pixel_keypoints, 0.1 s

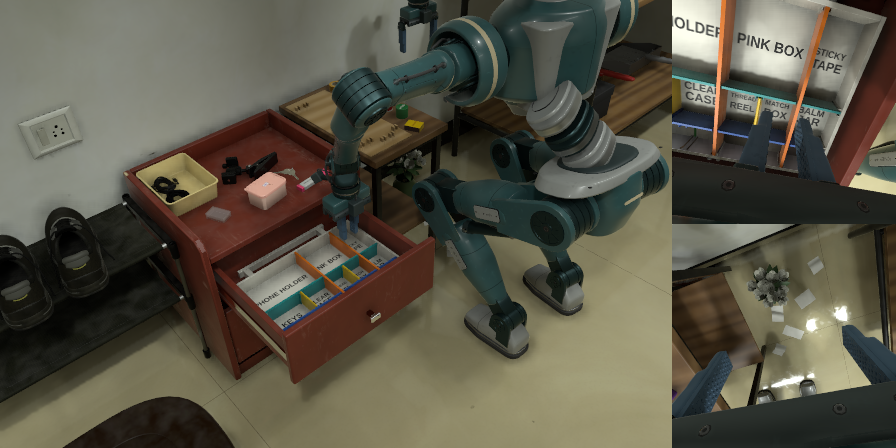R 261 -575 1910, 7 77 63, 83 -40 39, 110. L 31 17 1479, 6 76 64, 77 -45 46, 24. Base. Camera 1386, -7 -77 -64

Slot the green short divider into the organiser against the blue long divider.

R581173500 L508414511517468510504479511 B500500500
